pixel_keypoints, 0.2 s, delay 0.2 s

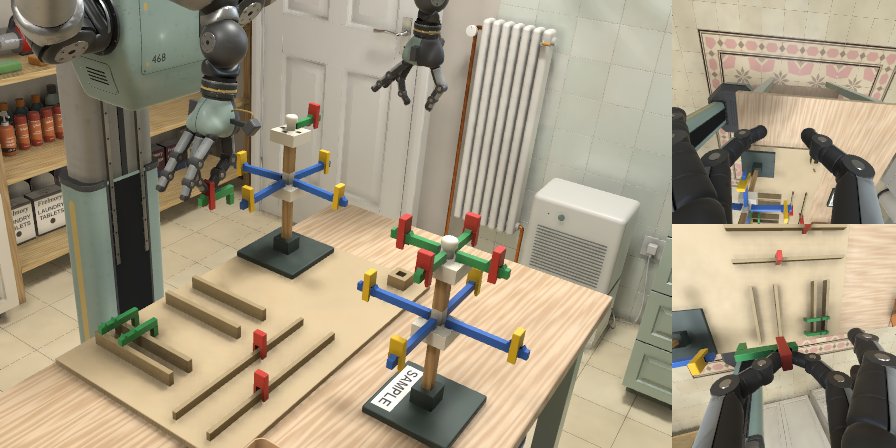R -216 -71 1232, -16 94 30, -55 17 -82, 4, tips 0 -9 142, 23 78 145, 0 12 146, -23 86 142. L 187 -281 1648, -7 88 46, 82 32 -48, 39, tips 0 29 145, 23 -102 129, 0 -27 147, -23 -103 129. Base. Camera 795, 6 -89 -46

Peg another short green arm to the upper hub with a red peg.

R408253530404355526397356530t500536473i500501500m500444446r500500500 L587237500593321499568311501t500501501i500500500m500500500r500500500
